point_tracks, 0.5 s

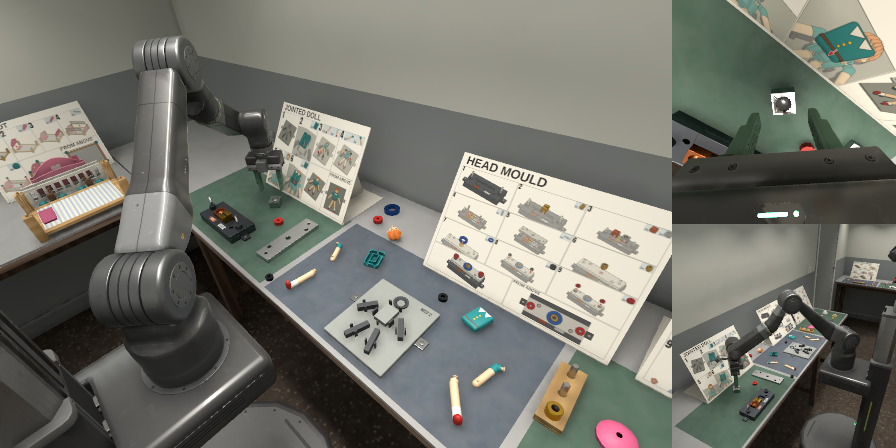R -214 -124 1209, 11 79 60, 99 -2 -15, 58. Base. Camera 687, -11 -79 -60
0: (262.3, 152.6, 1.137)
1: (259.3, 185.9, 1.215)
2: (281.9, 185.1, 1.203)
base: (0.000, 0.000, 0.000)

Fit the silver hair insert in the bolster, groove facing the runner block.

0: (264.7, 162.6, 1.158)
1: (261.6, 194.6, 1.236)
2: (283.9, 193.9, 1.225)
